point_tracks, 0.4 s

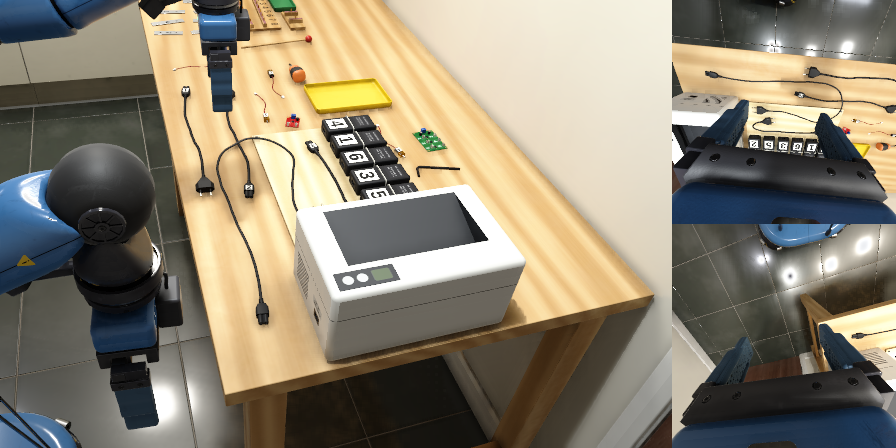R -192 144 594, -8 74 66, -22 -66 71, 94. L -178 -211 919, -8 74 66, -22 -66 71, 94. Camera 739, 8 -74 -66
0: (122.7, 286.8, 0.514)
1: (140.3, 420.2, 0.553)
2: (141.7, 323.2, 0.635)
10: (214.7, 7.8, 0.839)
11: (215.7, 66.9, 0.960)
12: (221.7, 104.2, 0.878)

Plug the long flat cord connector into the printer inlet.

0: (124.3, 292.5, 0.519)
1: (141.6, 424.3, 0.558)
2: (142.8, 327.5, 0.640)
10: (215.1, 12.9, 0.844)
11: (216.0, 71.1, 0.965)
12: (222.0, 108.6, 0.883)
